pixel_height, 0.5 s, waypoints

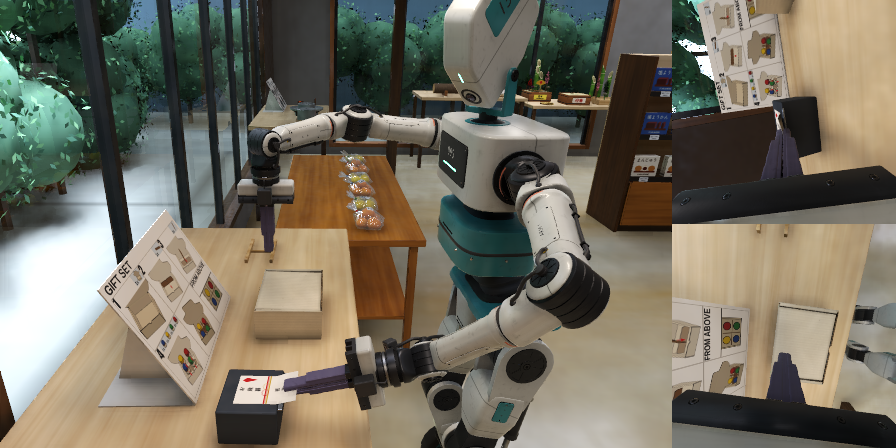R -159 502 1107, 1 100 0, 100 -1 0, 0. L -74 621 733, -97 25 1, 25 97 0, 0. Base. Camera 703, 1 37 93, 100 -1 0

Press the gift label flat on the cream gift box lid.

R268245202 L277351156500500500499 B500500500
